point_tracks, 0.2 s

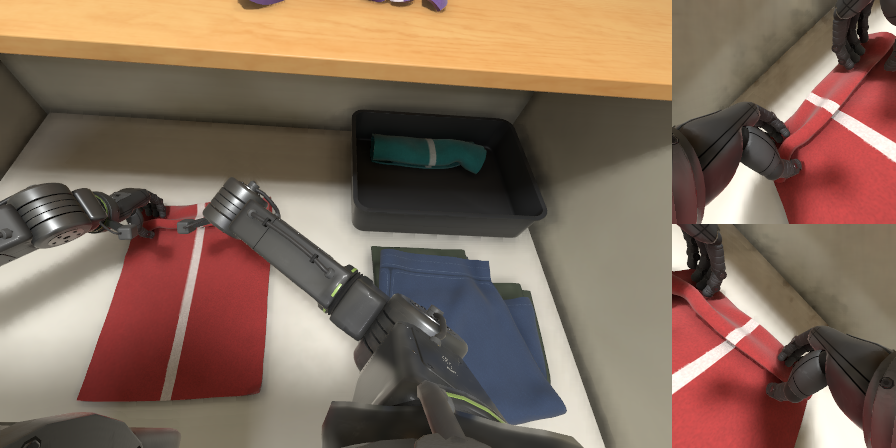R -203 -12 644, -16 52 84, -22 -85 48, 34, tips 13 16 105, 18 63 105, 3 63 105, -11 63 102, -23 64 92. L -358 -2 627, 2 52 85, -10 85 -51, 34, tips 13 -16 104, 18 -63 105, 4 -63 105, -10 -63 102, -23 -64 92. Base. Camera 590, 7 -52 -85
0: (227.4, 179.8, 0.543)
1: (235.8, 228.6, 0.631)
2: (234.1, 206.3, 0.657)
3: (0.013, 0.016, 0.105)
4: (0.018, 0.063, 0.105)
5: (0.003, 0.063, 0.105)
6: (-0.011, 0.063, 0.102)
7: (-0.023, 0.064, 0.092)
10: (117.2, 184.3, 0.524)
11: (148.3, 234.1, 0.613)
12: (159.0, 210.8, 0.641)
13: (0.013, -0.016, 0.104)
14: (0.018, -0.063, 0.105)
15: (0.004, -0.063, 0.105)
16: (-0.010, -0.063, 0.102)
17: (-0.023, -0.064, 0.092)
base: (0.000, 0.000, 0.000)

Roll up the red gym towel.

0: (225.6, 165.2, 0.538)
1: (234.4, 219.6, 0.620)
2: (232.8, 198.3, 0.649)
7: (-0.023, 0.065, 0.092)
10: (116.0, 169.0, 0.519)
11: (145.3, 224.3, 0.602)
12: (157.2, 202.3, 0.632)
17: (-0.024, -0.064, 0.092)
